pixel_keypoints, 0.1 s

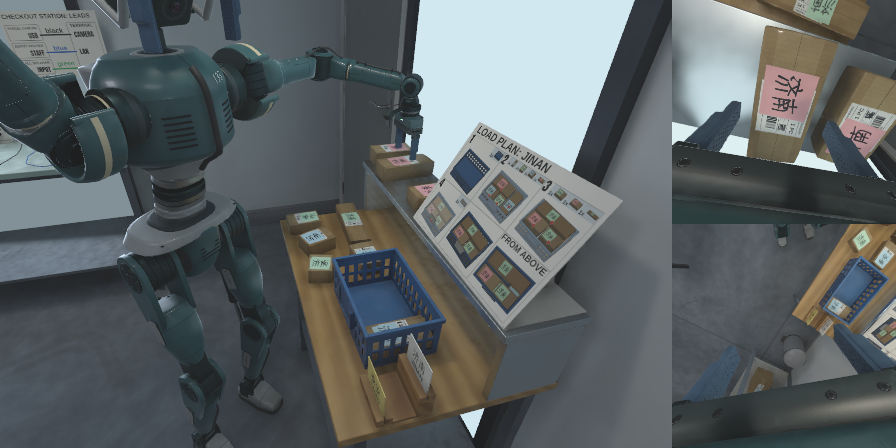R -164 -221 443, 0 84 54, 51 -46 72, 110. L 231 -245 1264, 0 84 54, -30 -52 80, 96. Base. Camera 775, 0 -84 -54

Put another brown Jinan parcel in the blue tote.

R336088501 L571339502560382502576401502 B500500500
